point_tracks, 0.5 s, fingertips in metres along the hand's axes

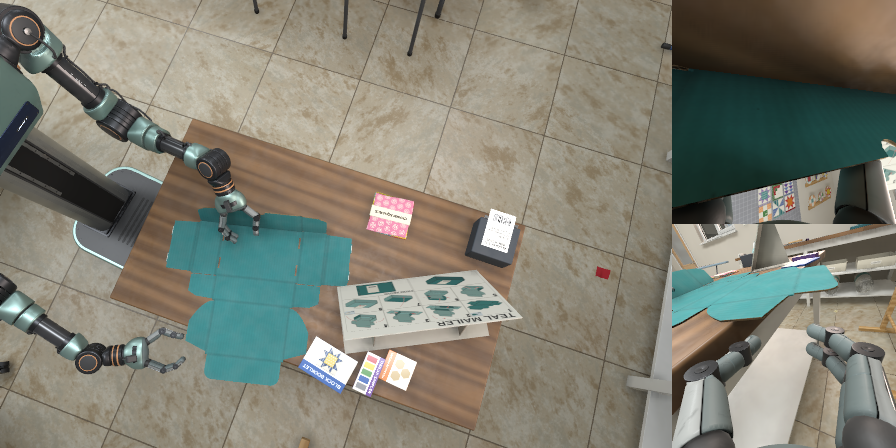R -460 366 1301, 98 -6 21, 8 99 -11, 50, tips 0 -35 145, 12 33 146, -12 33 146. L -275 30 1332, 26 83 49, 96 -25 -9, 49, tips 0 34 146, 12 -31 145, -12 -33 146. Base. Camera 1327, -1 -24 -97
0: (134.5, 352.4, 1.275)
1: (177.8, 335.4, 1.304)
2: (178.8, 359.9, 1.297)
3 thumb: (0.000, -0.035, 0.145)
4 index: (0.012, 0.033, 0.146)
5 middle: (-0.012, 0.033, 0.146)
10: (228.4, 198.8, 1.273)
11: (254.3, 230.2, 1.329)
12: (232.6, 235.9, 1.335)
13 thumb: (0.000, 0.034, 0.146)
14 index: (0.012, -0.031, 0.145)
15 middle: (-0.012, -0.033, 0.146)
base: (0.000, 0.000, 0.000)

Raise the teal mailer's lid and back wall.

0: (142.8, 352.4, 1.278)
1: (186.0, 336.2, 1.306)
2: (186.6, 360.8, 1.298)
3 thumb: (0.000, -0.034, 0.145)
10: (229.2, 199.9, 1.285)
11: (255.8, 230.4, 1.342)
12: (233.2, 236.4, 1.349)
14 index: (0.012, -0.038, 0.149)
